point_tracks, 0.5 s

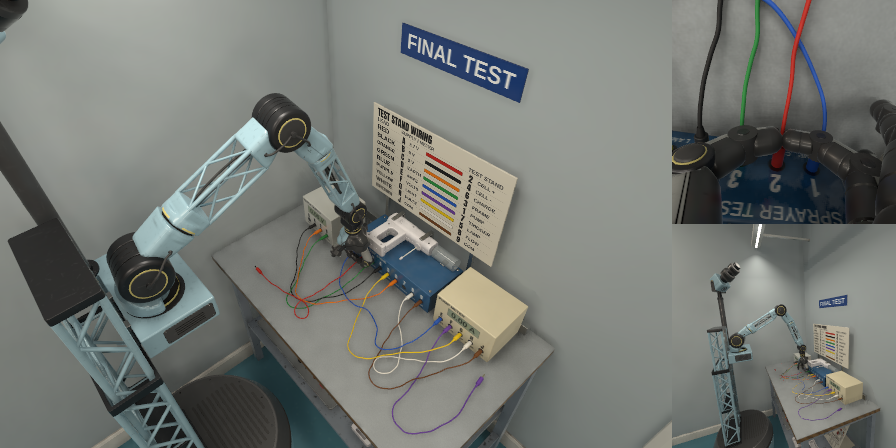R 79 137 1715, 11 67 73, -71 -46 53, 0, tips 0 -13 159, 30 95 176, 0 8 161, -30 95 176. Camera 1326, -4 -72 -69
0: (353.6, 238.9, 1.627)
1: (358.3, 261.0, 1.710)
2: (354.3, 258.3, 1.720)
3: (0.000, -0.013, 0.159)
4: (0.030, 0.095, 0.176)
5: (0.000, 0.008, 0.161)
6: (-0.030, 0.095, 0.176)

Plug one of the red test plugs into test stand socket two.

0: (353.6, 239.0, 1.627)
1: (360.6, 262.6, 1.704)
2: (352.1, 256.9, 1.726)
3: (0.000, -0.026, 0.158)
4: (0.030, 0.125, 0.157)
5: (0.000, 0.021, 0.160)
6: (-0.030, 0.124, 0.157)
